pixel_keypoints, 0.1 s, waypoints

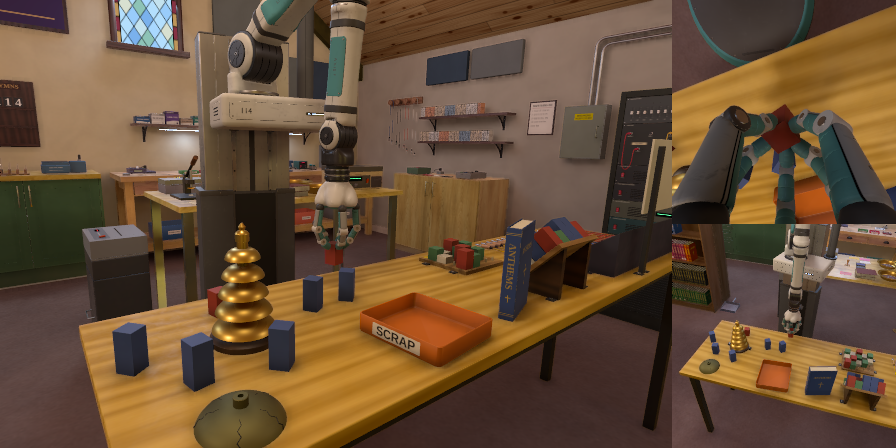R -1 45 976, -2 98 19, 80 13 -58, 24, tips 0 -25 146, 20 -6 146, 7 16 145, -7 16 144, -21 -7 146. Camera 1055, 2 -98 -19

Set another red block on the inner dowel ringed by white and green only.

R527444538520514533531517542t500528482i466510474m496468480r503470482l534511474
